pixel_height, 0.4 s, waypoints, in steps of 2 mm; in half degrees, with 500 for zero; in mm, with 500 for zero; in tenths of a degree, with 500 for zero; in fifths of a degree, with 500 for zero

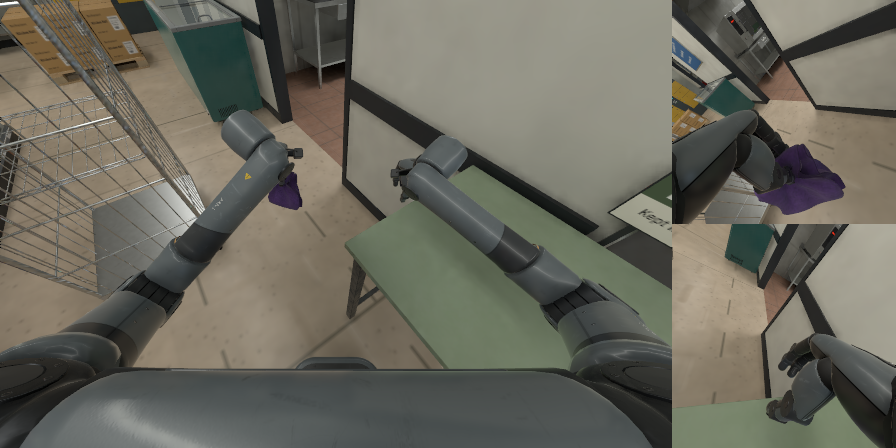R 196 488 477, 0 100 -1, -2 1 100, 47, tips 17 15 124, 26 78 125, 6 78 125, -15 78 121. L -148 436 480, 0 100 1, 1 1 -100, 8, tips 12 -27 124, 24 -50 125, 6 -51 126, -13 -48 121. Base. Head 0 54. Camera 1453, 0 81 58, 100 0 0

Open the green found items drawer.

R400189483500500500499t500499500i500500500r500499500 L282175509500500500492t511455480i498525487m500514492r501506497 B496500510 E500500
